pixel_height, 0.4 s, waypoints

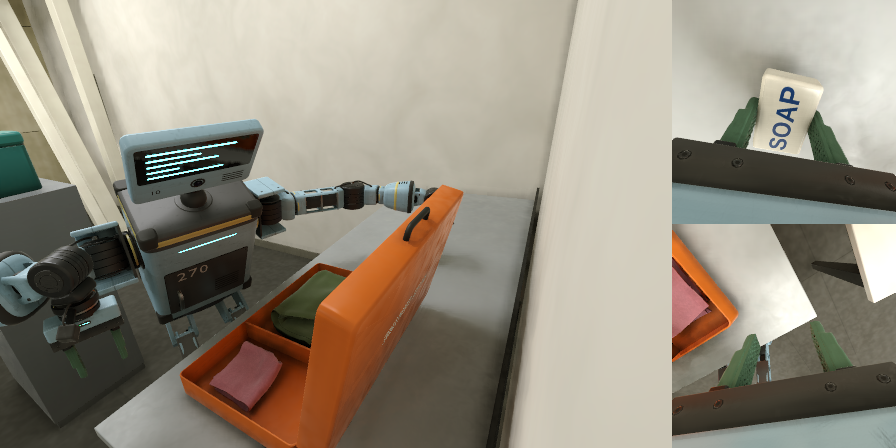R -500 473 501, 0 100 0, -77 0 -64, 59. L 340 622 1180, 0 100 0, -96 0 -28, 55. Base. Camera 678, -3 39 92, 100 7 0

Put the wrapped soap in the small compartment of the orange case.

R102360205 L416232141500508500495 B500500500
